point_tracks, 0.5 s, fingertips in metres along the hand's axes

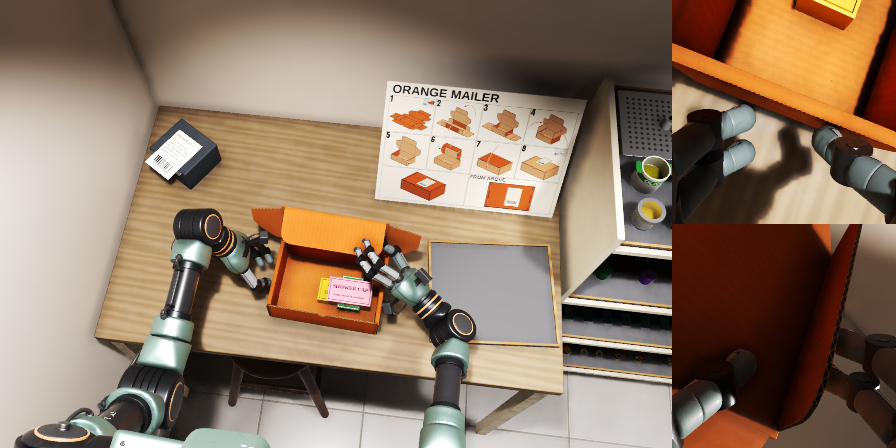R 70 42 1312, -68 -72 12, -45 29 -84, 38, tips 0 -25 146, 12 34 146, -12 26 147. L -154 101 1410, 44 41 80, 13 85 -51, 33, tips 0 25 145, 12 -24 147, -12 -25 147. Base. Camera 1398, 0 -42 -91
0: (411.4, 287.7, 1.297)
1: (375.9, 239.3, 1.336)
2: (364.1, 248.3, 1.287)
3 thumb: (0.000, -0.025, 0.146)
4 index: (0.012, 0.034, 0.146)
5 middle: (-0.012, 0.026, 0.147)
10: (232.1, 248.6, 1.314)
11: (264.6, 280.4, 1.397)
12: (262.7, 258.8, 1.423)
13 thumb: (0.000, 0.025, 0.145)
14 index: (0.012, -0.024, 0.147)
15 middle: (-0.012, -0.025, 0.147)
base: (0.000, 0.000, 0.000)

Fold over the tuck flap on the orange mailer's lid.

0: (411.4, 287.6, 1.298)
1: (373.6, 240.9, 1.327)
2: (366.4, 246.4, 1.297)
3 thumb: (0.000, -0.017, 0.143)
4 index: (0.012, 0.022, 0.145)
5 middle: (-0.012, 0.020, 0.145)
10: (232.3, 248.7, 1.314)
11: (264.8, 281.0, 1.396)
12: (262.8, 258.3, 1.424)
13 thumb: (0.000, 0.027, 0.145)
14 index: (0.012, -0.025, 0.147)
